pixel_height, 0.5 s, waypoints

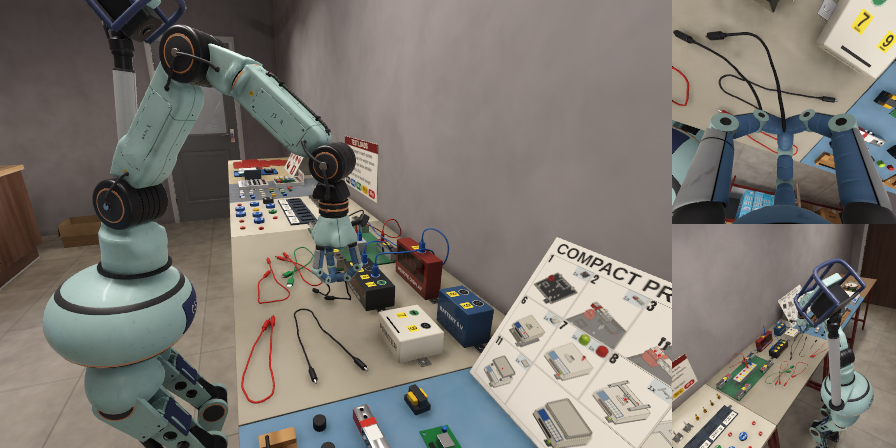R -8 358 663, 0 100 0, 24 0 -97, 0, tips 0 -8 132, 7 4 132, -4 4 131. Base. Camera 499, 0 33 94, 100 1 0

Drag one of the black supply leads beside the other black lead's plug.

R339325055499500499500t500510493i486491488m511492490 B500500500
